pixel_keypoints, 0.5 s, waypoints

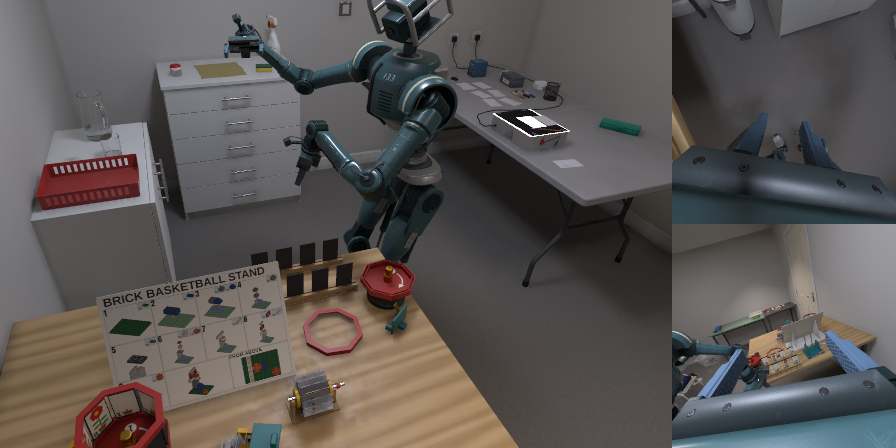R -325 -600 1672, 12 63 -77, -99 8 -9, 110. L -131 -166 1726, -32 73 60, 19 -57 80, 44. Base. Camera 1789, 3 -82 -57

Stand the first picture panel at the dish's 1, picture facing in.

R408228500426243500389246500 L473390500 B594434674
